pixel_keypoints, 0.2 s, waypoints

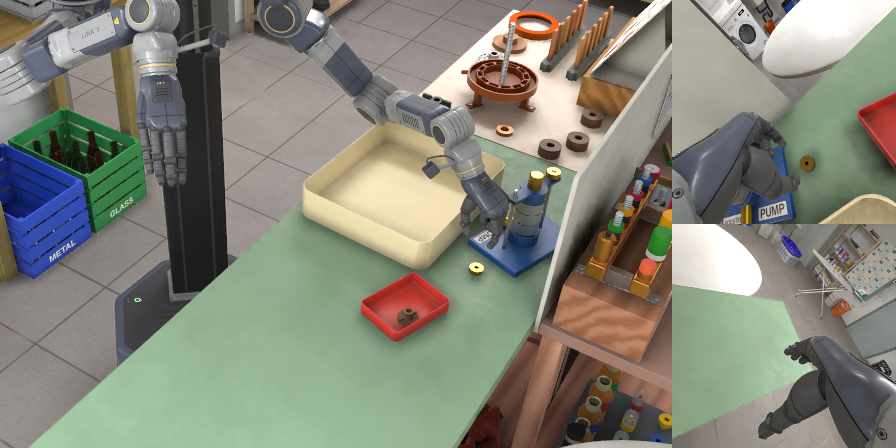R -269 -113 1492, -5 77 64, 21 63 -75, 96, tips 15 -12 123, 21 106 124, 4 106 125, -13 107 122, -28 104 102. L 294 26 1831, -5 77 64, -74 -46 49, 26, tips 15 -18 124, 15 -75 126, 7 -43 74, -10 -40 66, -21 -39 60. Base. Camera 1268, 5 -77 -64

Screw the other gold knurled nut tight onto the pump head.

R335307500t500500500 L649473512631533511649548512t500500500i500499499m500500499r500500500l500500500 B500500500
